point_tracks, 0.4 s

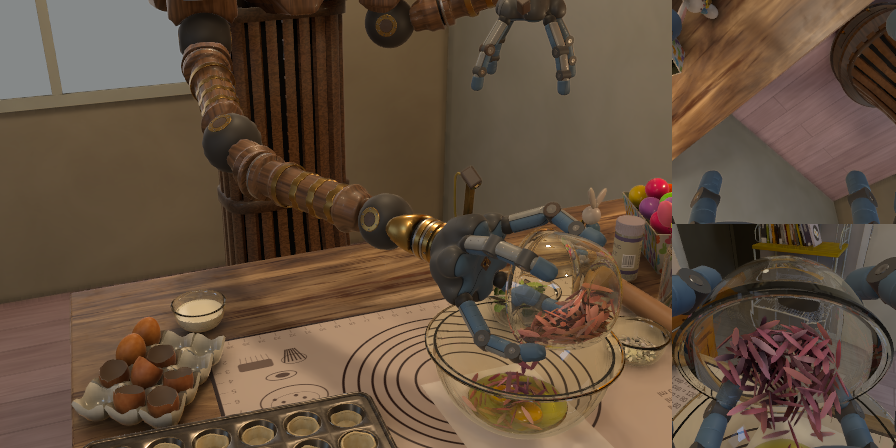R 268 84 855, 69 31 -65, -52 84 -15, 130, tips 0 -77 178, 75 1 179, -1 73 179, -73 0 178. L 367 -288 1399, 3 92 39, -91 19 -37, 195, tips 0 110 179, 110 0 179, 0 -110 179, -110 0 179. Camera 614, -3 -92 -39
0: (477.6, 259.0, 0.933)
1: (589.9, 240.0, 0.866)
2: (530.4, 348.6, 0.844)
3: (0.000, -0.077, 0.178)
4: (0.075, 0.001, 0.179)
5: (-0.001, 0.073, 0.179)
6: (-0.073, 0.000, 0.178)
10: (529.0, 10.8, 1.352)
11: (477.8, 81.0, 1.359)
12: (568.0, 68.9, 1.438)
13: (0.000, 0.110, 0.179)
14: (0.110, 0.000, 0.179)
15: (0.000, -0.110, 0.179)
16: (-0.110, 0.000, 0.179)

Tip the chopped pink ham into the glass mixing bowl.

0: (471.9, 262.0, 0.941)
1: (573.9, 227.8, 0.873)
2: (536.0, 329.9, 0.839)
3: (0.000, -0.049, 0.175)
4: (0.034, 0.000, 0.171)
5: (0.000, 0.034, 0.171)
6: (-0.034, 0.000, 0.171)
10: (528.9, 10.8, 1.352)
11: (477.8, 81.0, 1.359)
12: (568.0, 68.8, 1.439)
